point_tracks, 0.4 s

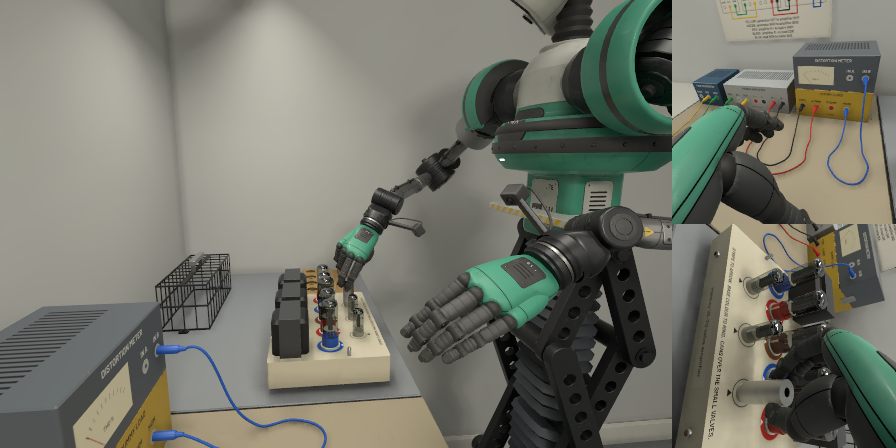R 29 139 871, -35 88 32, -41 17 -90, 19, tips 16 28 124, 24 64 126, 6 61 125, -10 43 56, -22 42 51. L 129 131 451, -52 75 41, 72 13 68, 96, tips 15 12 123, 21 -106 124, 4 -106 125, -13 -107 122, -28 -104 102. Base. Camera 411, -1 -98 -18
0: (366.2, 237.7, 0.832)
1: (350.3, 278.8, 0.889)
2: (344.0, 283.9, 0.853)
3: (0.016, 0.028, 0.124)
4: (0.024, 0.064, 0.126)
5: (0.006, 0.061, 0.125)
6: (-0.010, 0.043, 0.056)
7: (-0.022, 0.042, 0.051)
10: (509.4, 260.4, 0.402)
11: (462.5, 326.1, 0.491)
12: (412.3, 332.4, 0.412)
13: (0.015, 0.012, 0.123)
14: (0.021, -0.106, 0.124)
15: (0.004, -0.106, 0.125)
16: (-0.013, -0.107, 0.122)
17: (-0.028, -0.104, 0.102)
base: (0.000, 0.000, 0.000)

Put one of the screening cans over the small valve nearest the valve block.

0: (366.4, 238.7, 0.833)
1: (349.2, 280.6, 0.883)
2: (345.3, 283.8, 0.861)
3: (0.017, 0.043, 0.120)
4: (0.022, 0.054, 0.122)
5: (0.006, 0.056, 0.123)
7: (-0.021, 0.042, 0.051)
10: (509.2, 260.5, 0.402)
11: (462.4, 326.1, 0.491)
12: (412.2, 332.5, 0.412)
